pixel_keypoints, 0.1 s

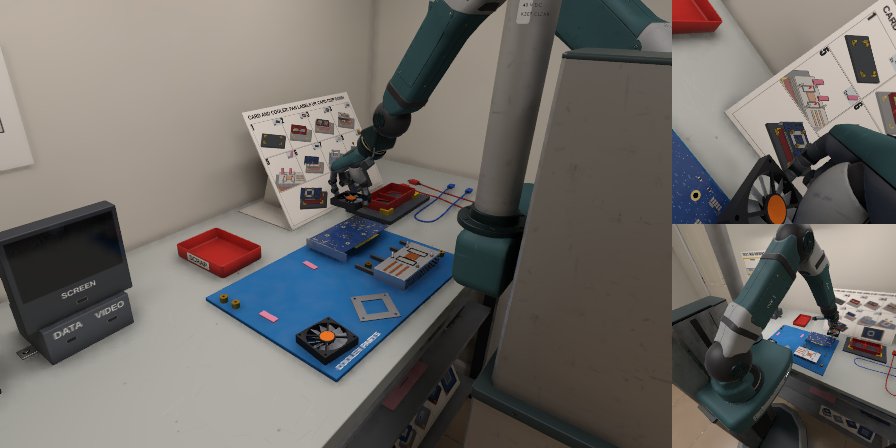R 34 -64 1048, 11 81 57, -80 -27 54, 45, tips 15 5 124, 15 85 125, 6 45 62. Base. Camera 478, 2 -90 -43

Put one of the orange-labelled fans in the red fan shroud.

R508390500521462504504455496t501512500i501489500m500500500 B556500499
